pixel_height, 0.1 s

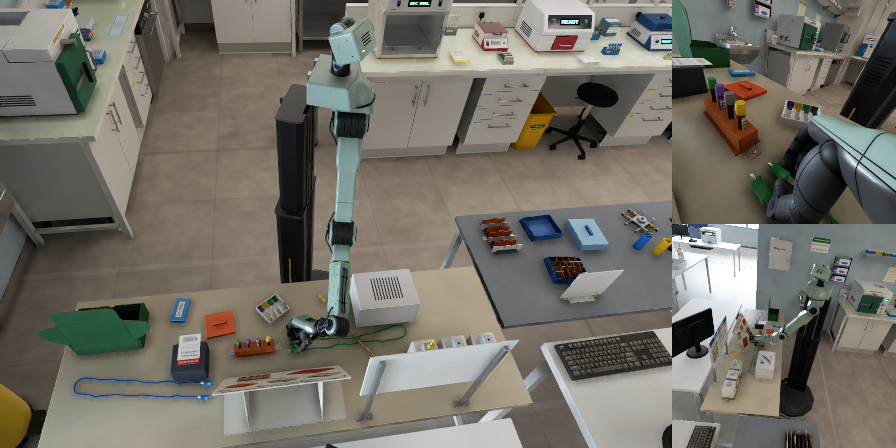R -72 1574 758, -33 91 -24, -56 2 83, 9, tips 22 31 128, 25 66 131, 8 52 89, -13 48 79. Base. Camera 1571, 5 75 66, 100 -6 0

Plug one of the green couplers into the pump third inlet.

R292341000502501501491t501506498i501495497m500499496r500500497 B500500500
